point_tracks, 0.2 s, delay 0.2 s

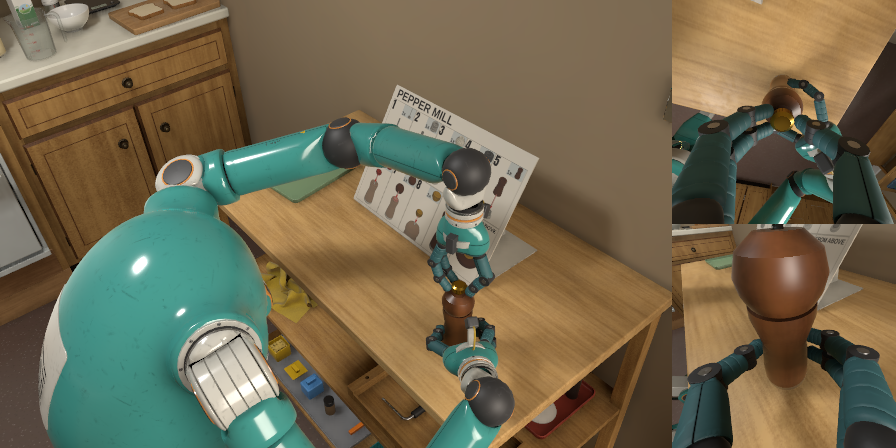R 223 194 1156, -2 -30 95, 99 -11 -1, 41, tips 0 -29 145, 12 28 146, -12 31 146. L 216 105 1086, 8 78 62, 77 35 -54, 22, tips 0 20 145, 12 -19 146, -12 -19 146. Base. Camera 960, -8 -77 -64
0: (470.7, 361.3, 1.041)
1: (439.2, 329.9, 1.156)
2: (472.2, 326.4, 1.155)
3: (0.000, -0.029, 0.145)
4: (0.012, 0.028, 0.146)
5: (-0.012, 0.031, 0.146)
10: (462.2, 229.8, 1.012)
11: (470.0, 288.3, 1.075)
12: (448.6, 278.6, 1.098)
13: (0.000, 0.020, 0.145)
14: (0.012, -0.019, 0.146)
15: (-0.012, -0.019, 0.146)
base: (0.000, 0.000, 0.000)

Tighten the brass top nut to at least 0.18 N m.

0: (470.8, 362.6, 1.043)
1: (443.1, 331.0, 1.158)
2: (468.2, 328.4, 1.158)
3: (0.000, 0.006, 0.130)
4: (0.012, 0.002, 0.137)
5: (-0.012, 0.000, 0.136)
10: (462.5, 229.8, 1.013)
11: (472.1, 288.9, 1.074)
12: (447.3, 278.1, 1.100)
13: (0.000, 0.023, 0.145)
14: (0.012, -0.023, 0.146)
15: (-0.012, -0.023, 0.146)
